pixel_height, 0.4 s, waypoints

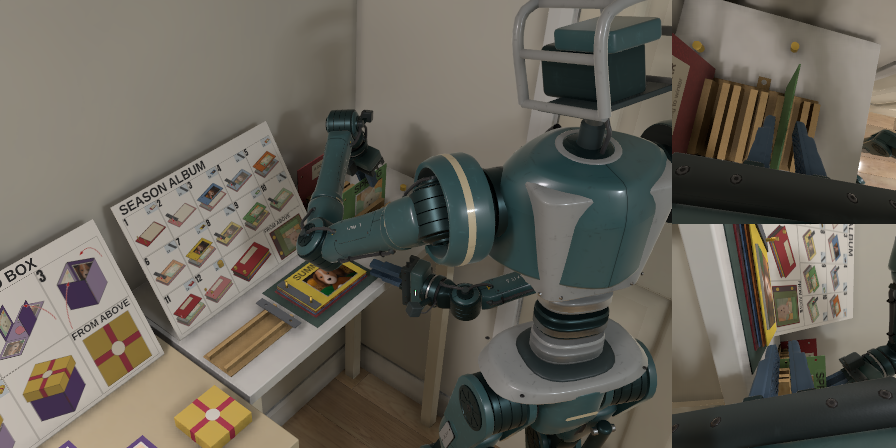R 84 1114 1266, -85 2 52, -8 -99 -9, 13. L 70 1040 1497, 27 90 33, 77 1 -64, 22. Base. Camera 1155, 0 62 79, 100 0 0

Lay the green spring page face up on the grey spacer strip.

R375267041500500500500 L366178114499500499478 B500500500
